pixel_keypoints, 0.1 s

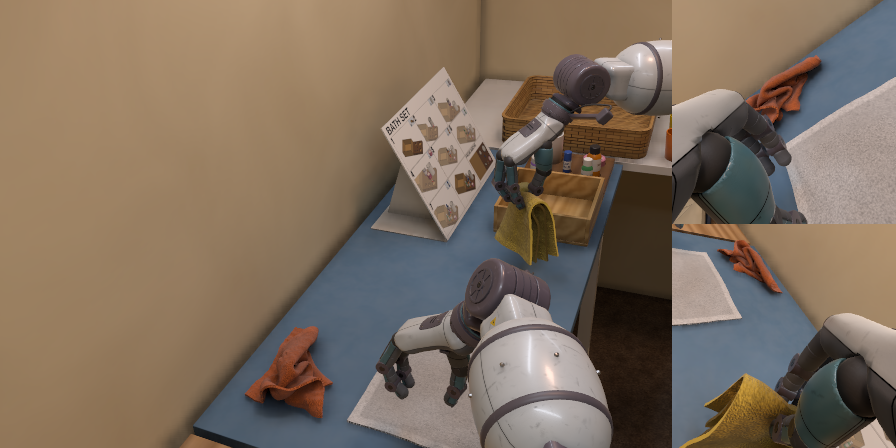R 373 -52 1448, 8 87 49, -98 16 -12, 5, tips 19 41 153, 30 66 155, 6 67 154. L 142 252 1113, 6 86 51, 88 19 -43, 52, tips 21 -22 153, 30 -94 155, 6 -95 154. Camera 1693, -8 -86 -50

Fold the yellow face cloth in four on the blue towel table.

R679379500681460500672463501t505525491i499484493m500493496 L591650500614753499567732501t500500500i500500500m500501500
